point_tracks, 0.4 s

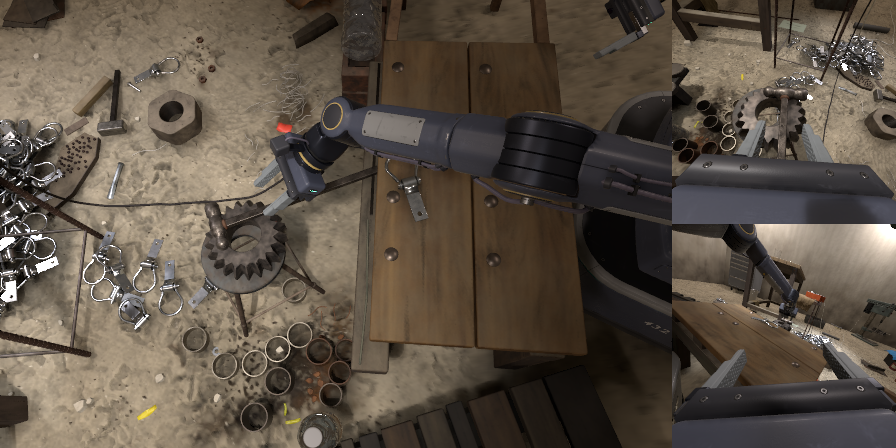R 447 -359 854, -87 49 -6, -49 -87 -5, 110. L -129 -52 888, -67 49 56, -34 -87 36, 52. Camera 1142, -6 -36 -93
0: (642.1, -10.1, 0.861)
1: (602.9, 53.7, 0.858)
2: (569.1, -11.4, 0.851)
10: (306.5, 158.0, 0.821)
11: (259.8, 178.6, 0.901)
12: (271.0, 211.6, 0.875)

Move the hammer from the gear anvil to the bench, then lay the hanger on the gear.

0: (642.2, -10.0, 0.861)
1: (603.0, 53.9, 0.858)
2: (569.2, -11.3, 0.851)
10: (301.9, 170.5, 0.853)
11: (257.9, 191.2, 0.931)
12: (267.4, 219.6, 0.908)
